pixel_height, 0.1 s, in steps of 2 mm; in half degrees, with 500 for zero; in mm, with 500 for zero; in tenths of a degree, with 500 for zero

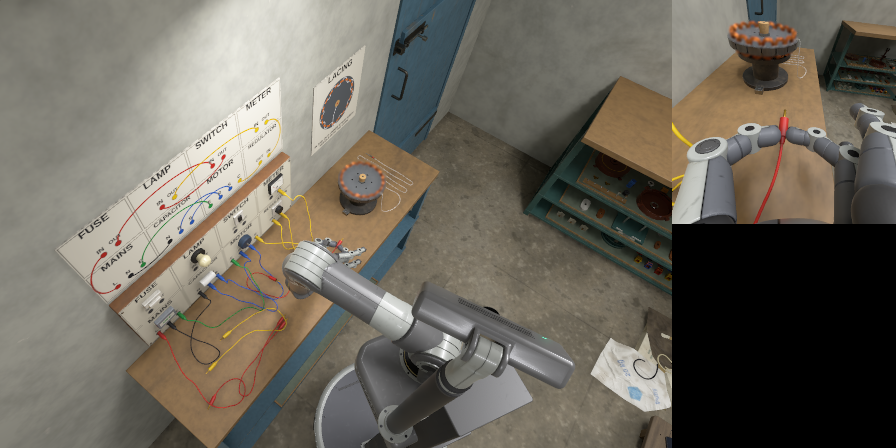R 116 1457 819, 48 42 77, 86 -3 -51, 5, tips 0 -16 158, 30 94 176, 0 12 161, -30 94 176. Base. Camera 2381, 6 85 53, 100 -7 0

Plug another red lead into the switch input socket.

R342237472506496499495t500507496i500500500m500487492r500501500 B500500500
